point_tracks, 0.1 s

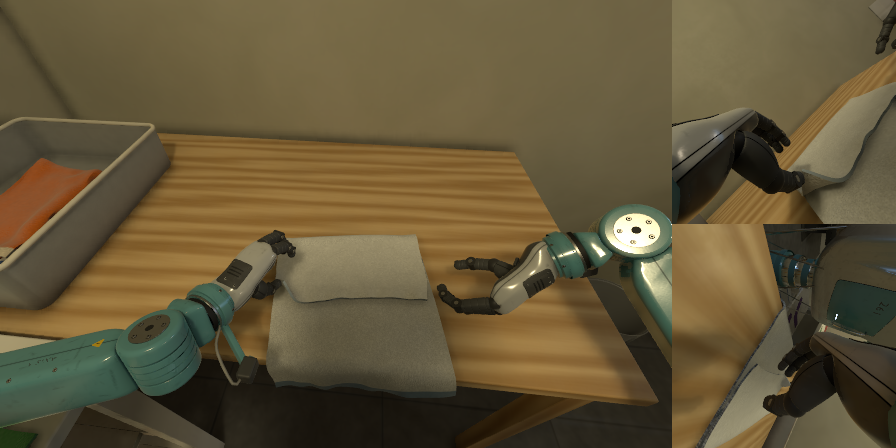R 199 93 494, -61 -3 79, -56 72 -41, 42, tips 15 18 125, 21 75 125, 4 75 125. L -95 76 516, 26 15 95, -33 94 -6, 43, tips 15 -18 124, 21 -75 125, 4 -75 125. Base. Head 6 46. Camera 495, 0 -70 -72
0: (536.7, 294.3, 0.399)
1: (461.3, 263.9, 0.507)
2: (446.4, 293.5, 0.481)
3: (0.015, 0.018, 0.125)
4: (0.021, 0.075, 0.125)
5: (0.004, 0.075, 0.125)
10: (242.2, 266.0, 0.402)
11: (274.3, 283.7, 0.514)
12: (286.6, 249.8, 0.518)
13: (0.015, -0.018, 0.124)
14: (0.021, -0.075, 0.125)
15: (0.004, -0.075, 0.125)
base: (0.000, 0.000, 0.000)
head: (0.101, 0.800)

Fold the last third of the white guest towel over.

0: (536.6, 294.2, 0.399)
1: (461.6, 263.9, 0.507)
2: (446.3, 293.2, 0.481)
4: (0.021, 0.076, 0.125)
10: (241.7, 266.3, 0.401)
11: (274.1, 283.8, 0.514)
12: (286.2, 250.1, 0.518)
15: (0.004, -0.076, 0.125)
head: (0.100, 0.799)
